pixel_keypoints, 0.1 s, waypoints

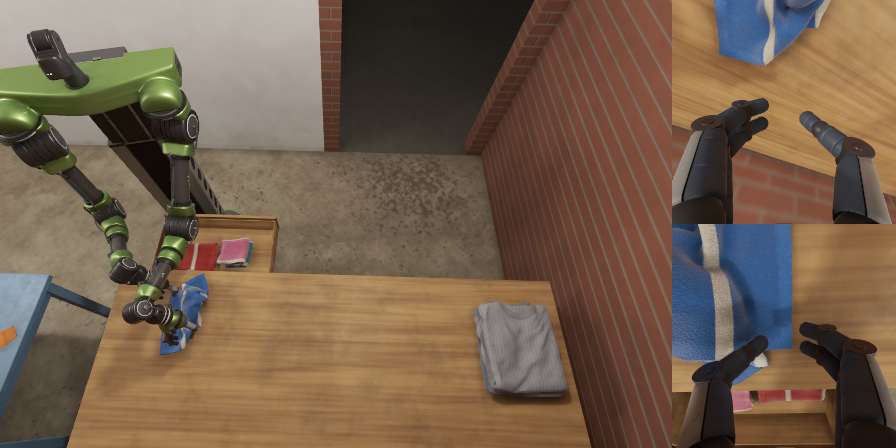R -702 293 1481, 0 56 83, -100 2 -2, 34, tips 0 -26 145, 12 25 147, -12 25 147. L -564 420 1312, 0 71 71, 94 -24 24, 34, tips 0 26 146, 12 -25 146, -12 -25 147. Base. Camera 2293, 0 -46 -89

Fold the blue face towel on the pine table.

R325585517341603517331602517t500500500i500501500m500500500 L337643500356663501338672499t500500500i500499501m500500500 B500499500
